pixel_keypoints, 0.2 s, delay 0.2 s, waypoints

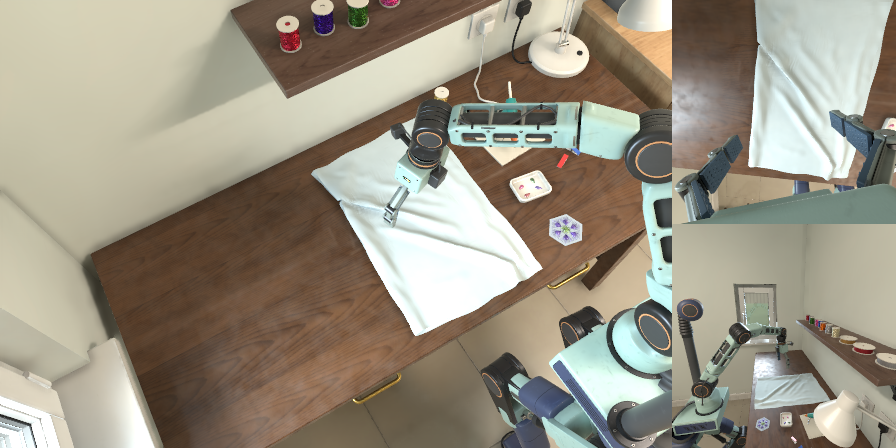R 164 -52 1259, -2 44 90, 65 -68 34, 138. Camera 1285, -5 -47 -88

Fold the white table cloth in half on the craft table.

done
